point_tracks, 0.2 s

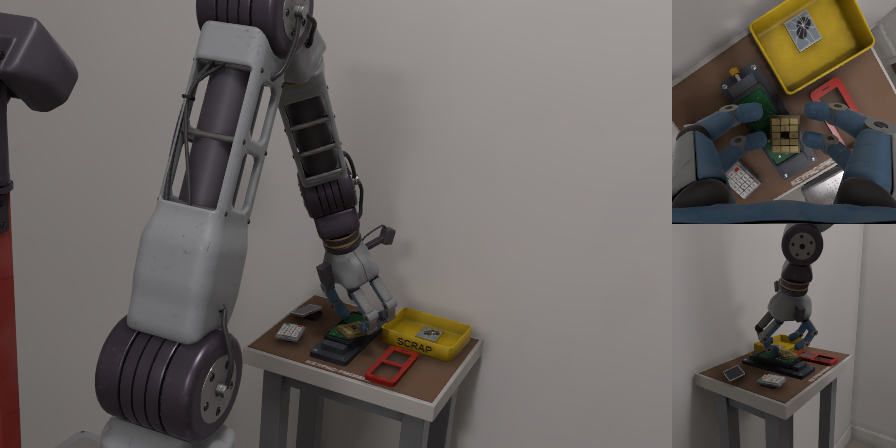R 47 154 1457, 24 83 51, 55 32 -77, 40, tips 18 -28 131, 18 28 130, -18 28 131, -18 -28 131. Camera 678, 8 -94 -34
0: (346.7, 258.5, 1.396)
1: (353.3, 310.8, 1.480)
2: (374.5, 325.7, 1.434)
3: (0.018, -0.028, 0.131)
4: (0.018, 0.028, 0.130)
5: (-0.018, 0.028, 0.131)
6: (-0.018, -0.028, 0.131)

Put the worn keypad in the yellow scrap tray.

0: (346.2, 263.9, 1.399)
1: (352.8, 315.8, 1.483)
2: (374.0, 330.8, 1.437)
